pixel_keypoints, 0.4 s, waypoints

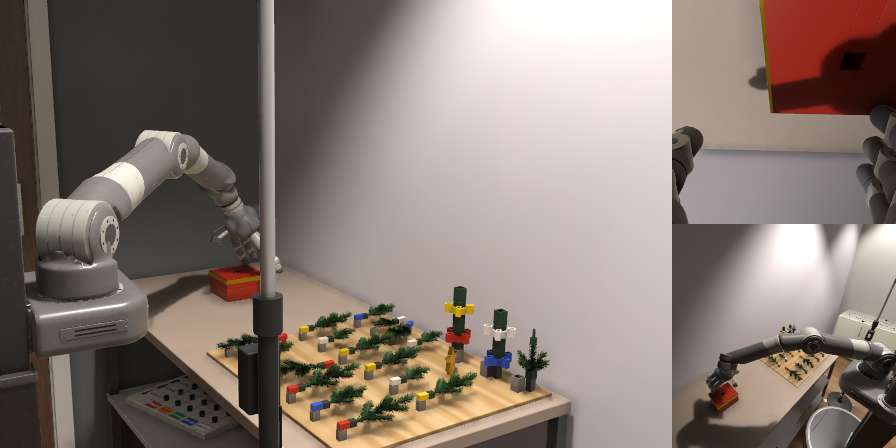R -207 102 2239, 43 80 42, -49 -18 85, 146, tips 0 -86 176, 30 84 178, 0 84 178, -30 84 178. Base. Camera 1436, 1 -98 -21

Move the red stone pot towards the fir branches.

R395497504423560503398541501t500500500i500500500m500500500r500500500 B500500500
